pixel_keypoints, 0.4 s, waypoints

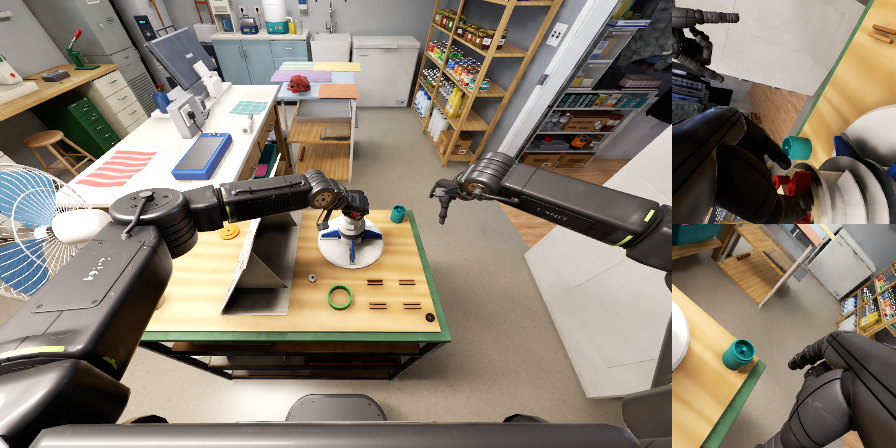R 278 -46 619, 0 66 75, 0 -75 66, 61, tips 13 -11 103, 12 89 104, 6 37 62, -8 34 56, -18 32 50. L 58 -29 674, 3 24 97, -100 5 1, 15, tips 13 -20 105, 13 -59 105, 5 -36 61, -9 -35 54, -18 -32 49. Base. Head 0 49. Camera 667, 0 -66 -75

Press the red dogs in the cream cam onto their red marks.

R616420499603490500595459500t500500500i500500500m500500500r500500500l500500500 L529468487518488490532487489t500500500i500500500m500500500r500501501l500499501 B500500500 E500500
